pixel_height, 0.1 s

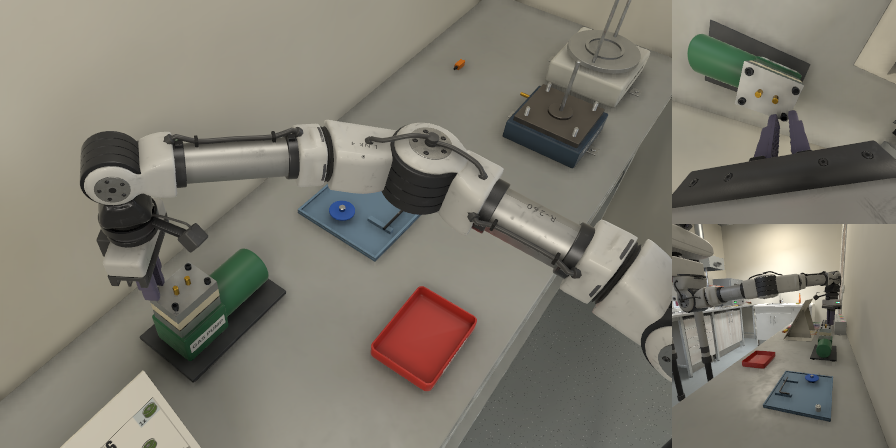R -235 715 509, 1 100 0, -6 0 -100, 15. Base. Camera 866, 2 75 66, 100 -3 0

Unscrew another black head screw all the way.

R152283155500556500500 B500500500
